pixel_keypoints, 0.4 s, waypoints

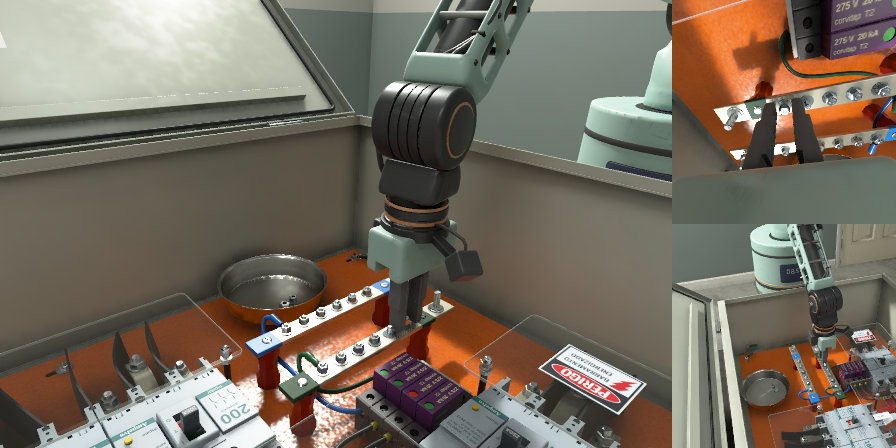R 78 119 525, -2 92 39, -77 24 -59, 16. Camera 1005, 2 -92 -39

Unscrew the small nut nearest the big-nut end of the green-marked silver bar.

R576511500583660469551649532
